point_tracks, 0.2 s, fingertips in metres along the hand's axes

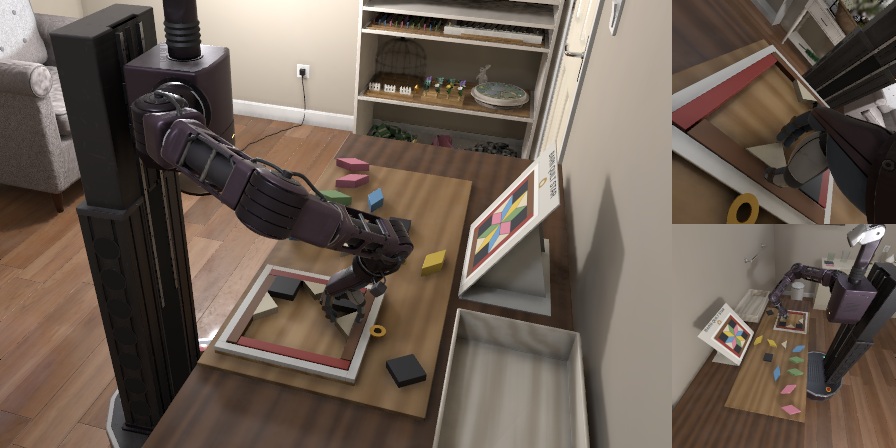R 18 178 1167, 10 84 54, -95 -8 30, 37, tips 13 13 104, 20 63 105, 5 63 105, -8 34 51, -18 34 46. Base. Camera 824, 3 -84 -54
0: (338.2, 265.4, 1.102)
1: (358.4, 317.0, 1.158)
2: (330.1, 313.4, 1.175)
3 thumb: (0.013, 0.013, 0.104)
4 index: (0.020, 0.063, 0.105)
5 middle: (0.005, 0.063, 0.105)
6 ring: (-0.008, 0.034, 0.051)
7 little: (-0.018, 0.034, 0.046)
base: (0.000, 0.000, 0.000)

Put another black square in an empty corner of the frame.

0: (339.6, 255.2, 1.096)
1: (366.0, 308.9, 1.148)
2: (324.8, 303.1, 1.173)
3 thumb: (0.013, 0.002, 0.104)
4 index: (0.020, 0.078, 0.105)
5 middle: (0.005, 0.078, 0.105)
6 ring: (-0.008, 0.034, 0.053)
7 little: (-0.018, 0.033, 0.048)
